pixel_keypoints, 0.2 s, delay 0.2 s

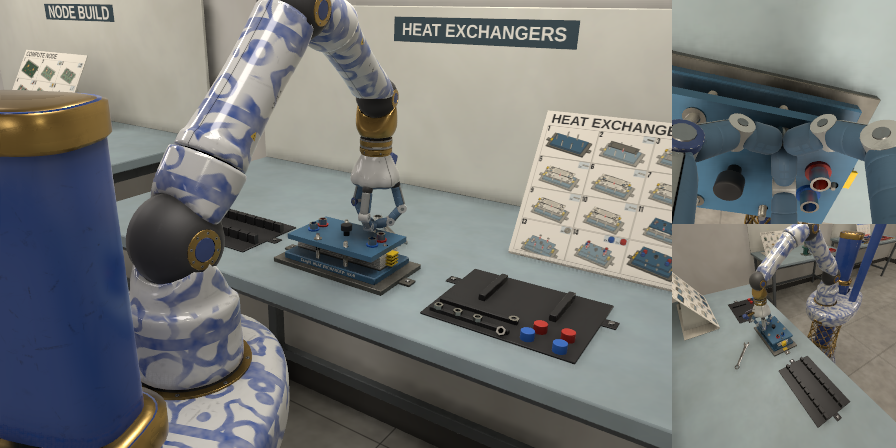R 73 9 1186, 0 94 35, 59 29 -76, 3, tips 0 -10 131, 8 4 130, -8 5 131. Base. Camera 496, -1 -94 -35

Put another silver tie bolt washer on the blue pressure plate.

R537414500533502498538506501t500501501i497498500m502498499 B500500500
